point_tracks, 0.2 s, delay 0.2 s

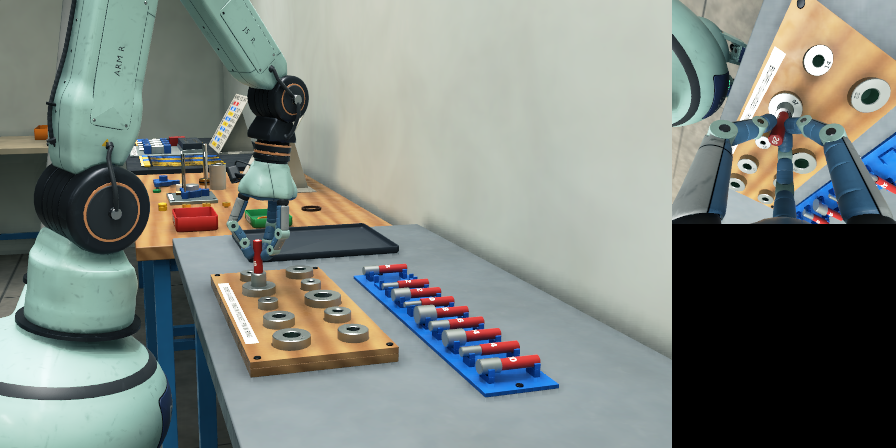R -123 46 1261, -12 98 15, 95 7 30, 8, tips 0 -18 145, 7 4 144, -8 6 144. Base. Camera 380, 0 -98 -20
0: (268.1, 178.2, 1.244)
1: (251.6, 250.3, 1.257)
2: (268.6, 251.4, 1.266)
3: (0.000, -0.018, 0.145)
4: (0.007, 0.004, 0.144)
5: (-0.008, 0.006, 0.144)
base: (0.000, 0.000, 0.000)

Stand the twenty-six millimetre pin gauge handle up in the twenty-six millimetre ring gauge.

0: (268.4, 187.3, 1.247)
1: (254.4, 259.2, 1.262)
2: (266.4, 259.9, 1.268)
3: (0.000, -0.008, 0.141)
4: (-0.001, -0.002, 0.138)
5: (0.000, -0.003, 0.138)
